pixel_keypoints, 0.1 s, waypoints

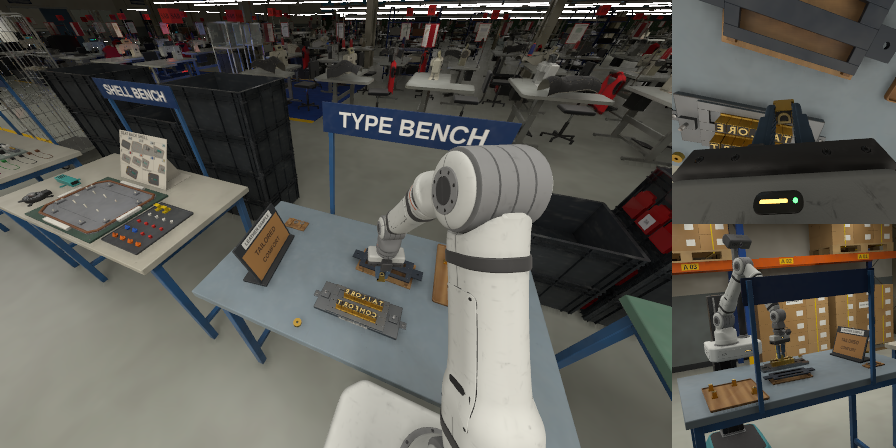R 159 176 785, 1 74 67, 100 5 -6, 19. Base. Head 23 42. Camera 753, 0 -74 -67

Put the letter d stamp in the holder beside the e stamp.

R518548478515584472518578490 B500500500
